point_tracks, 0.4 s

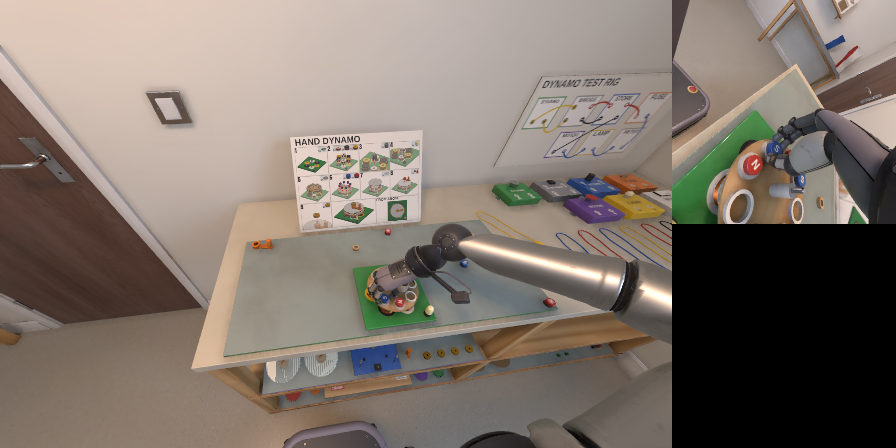R 114 170 522, -4 68 73, -99 7 -11, 14, tips 13 25 105, 20 52 105, 5 52 105, -8 36 49. Base. Camera 544, 0 -72 -69
0: (396.0, 268.4, 0.435)
1: (391.0, 295.2, 0.524)
2: (376.8, 296.7, 0.520)
3: (0.013, 0.025, 0.105)
4: (0.020, 0.052, 0.105)
5: (0.005, 0.052, 0.105)
6: (-0.008, 0.036, 0.049)
base: (0.000, 0.000, 0.000)

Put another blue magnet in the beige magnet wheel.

0: (396.0, 268.8, 0.435)
1: (393.0, 295.2, 0.525)
2: (374.8, 297.2, 0.520)
3: (0.013, 0.020, 0.105)
4: (0.020, 0.058, 0.105)
5: (0.005, 0.057, 0.106)
